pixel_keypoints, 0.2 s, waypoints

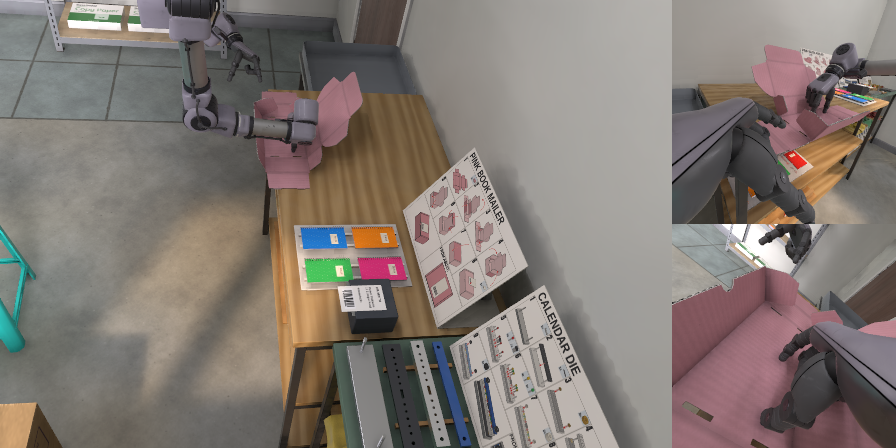R -145 -279 1889, -14 67 73, -14 -74 65, 45, tips 15 5 124, 24 87 126, 5 43 74, -11 40 66, -27 38 60. L -320 -513 2009, -9 100 0, -98 -9 18, 72, tips 15 13 123, 26 -105 124, 5 -43 74, -11 -40 66, -27 -38 60. Base. Camera 2039, 14 -66 -73

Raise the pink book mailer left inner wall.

R457333505455388501453368505t500500500i500503500m500499500r500500499l500500500 L404240507394288495417286503t500500500i500501500m500500500r500500500l500500500 B500500500
